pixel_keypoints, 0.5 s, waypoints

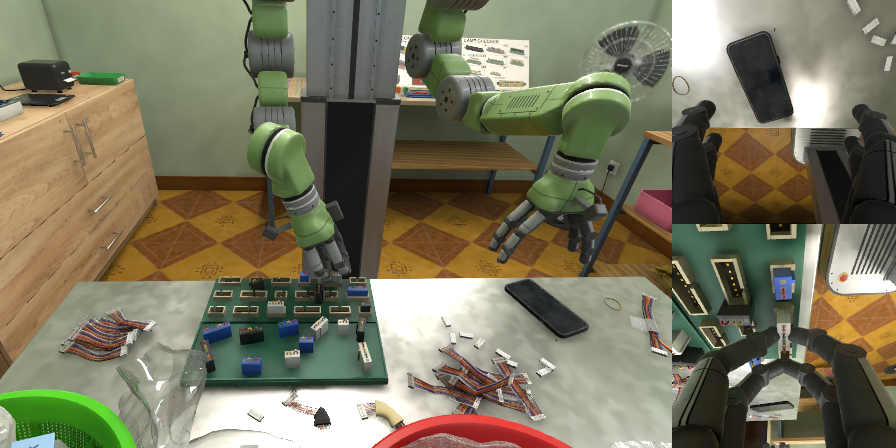R 2 86 711, 37 78 50, -4 -53 85, 5, tips 19 -10 145, 18 11 146, -18 4 145, -18 -6 145. L 363 48 672, -4 86 52, -100 -1 -6, 126, tips 18 74 147, 18 -74 147, -18 -74 147, -18 74 147. Base. Camera 490, 4 -86 -51

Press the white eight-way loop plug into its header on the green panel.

R473494501499573505499562498t500526485i498462475m500465474r500535474 L725450498661540499741541499 B500500500
